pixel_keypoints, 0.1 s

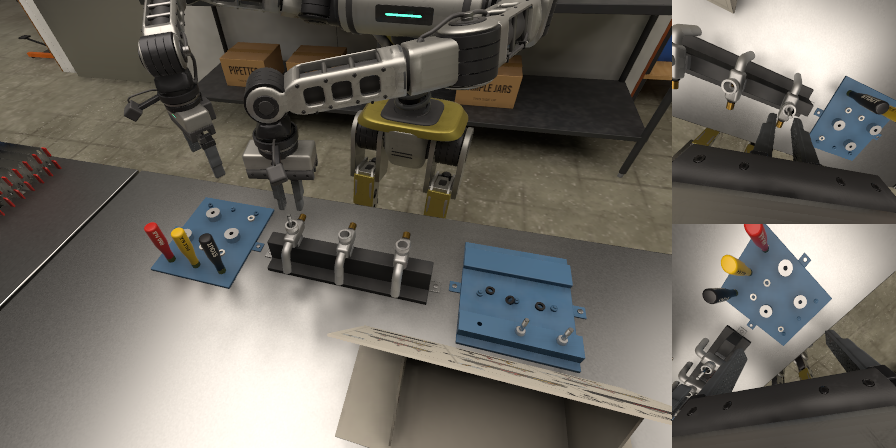R -267 -136 759, 8 68 73, -61 -54 57, 110. L -83 -40 677, 7 68 73, -99 -4 14, 22. Base. Camera 1498, -8 -68 -73

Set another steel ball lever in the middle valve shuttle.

R348320500384421500358380500 L461372441459459450483460449 B500500500
